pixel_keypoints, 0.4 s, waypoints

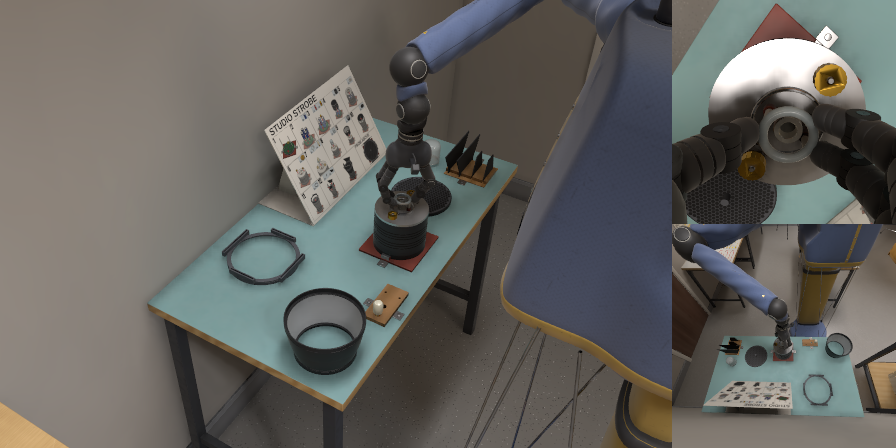R 174 -70 1849, -2 75 66, -100 3 -6, 37, tips 0 -29 177, 15 30 178, -15 31 177. Base. Camera 2070, 0 -76 -65

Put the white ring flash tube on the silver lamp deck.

R571402501576458501557459501t500499500i500501500m500501500 B500501500
